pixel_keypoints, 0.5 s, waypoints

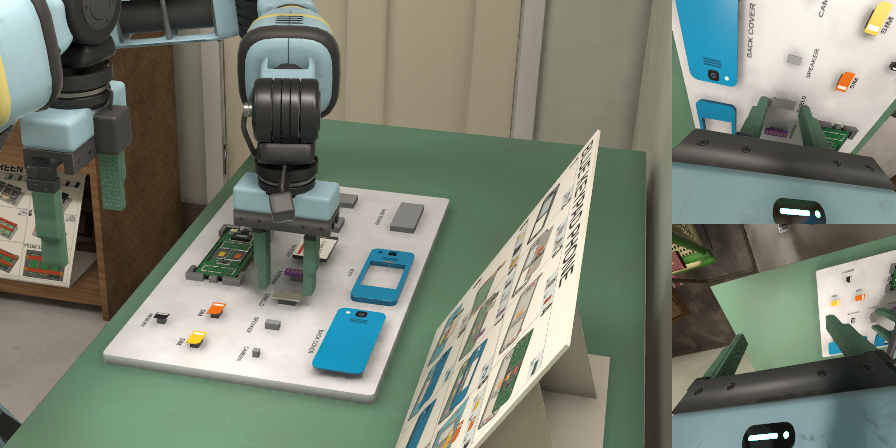R -229 -1 1023, -1 90 44, 25 -42 87, 110. L -57 65 1295, -2 90 44, -97 -12 21, 43. Base. Camera 1468, 1 -90 -44

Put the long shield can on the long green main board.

R239311500218543500280454500 L450453504424587504476598503 B500500500
